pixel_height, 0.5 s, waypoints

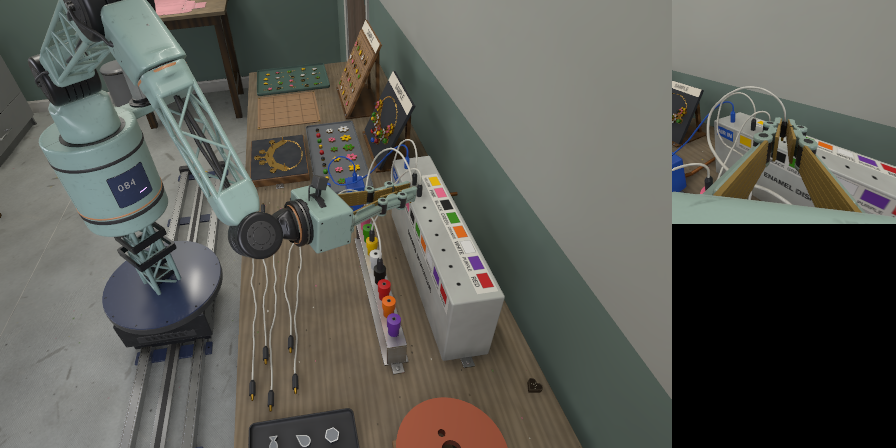R 107 594 760, 86 14 49, 50 -3 -87, 11. Camera 844, -4 66 75, 100 7 0

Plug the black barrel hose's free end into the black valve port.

R417195232504504500489
